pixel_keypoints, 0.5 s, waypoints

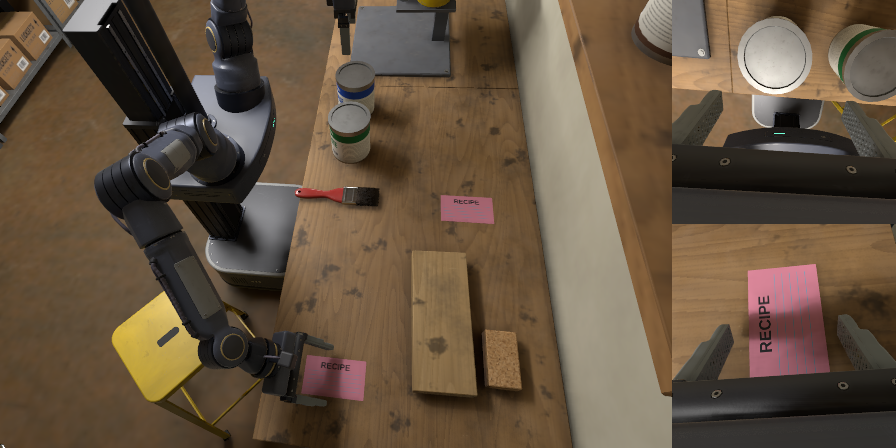R -26 303 781, 75 40 52, -13 87 -48, 96. L 31 -466 942, 8 49 87, -12 87 -48, 110. Camera 850, -8 -49 -87

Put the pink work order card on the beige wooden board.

R439704517 L509143500509241500514191500
